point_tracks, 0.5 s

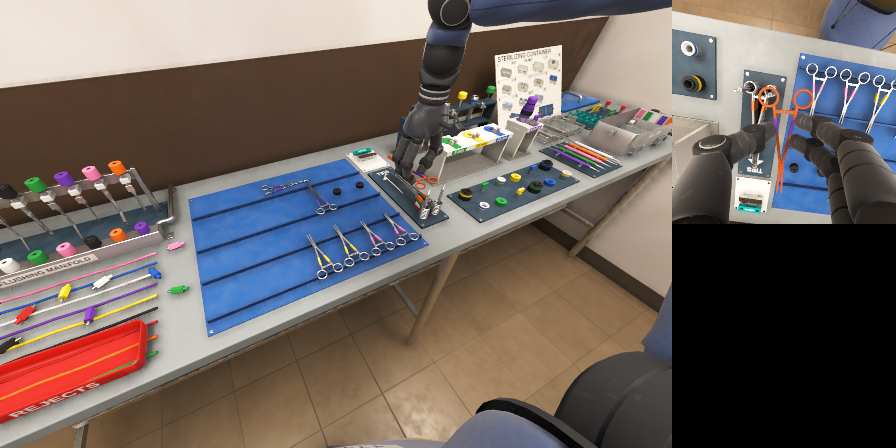R 205 -135 694, 1 71 70, -85 37 -37, 19, tips 0 -21 176, 15 22 178, -15 17 177. Base. Head -14 44. Camera 538, 0 -71 -70
0: (425.0, 125.7, 0.610)
1: (419.8, 168.3, 0.702)
2: (408.8, 172.8, 0.687)
3: (0.000, -0.021, 0.176)
4: (0.015, 0.022, 0.178)
5: (-0.015, 0.017, 0.177)
base: (0.000, 0.000, 0.000)
head: (-0.246, 0.770)

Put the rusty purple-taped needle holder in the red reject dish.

0: (382.8, 142.0, 0.568)
1: (379.8, 185.7, 0.658)
2: (373.7, 189.9, 0.646)
3: (0.000, -0.012, 0.173)
4: (0.015, 0.015, 0.176)
5: (-0.015, 0.012, 0.175)
head: (-0.244, 0.771)
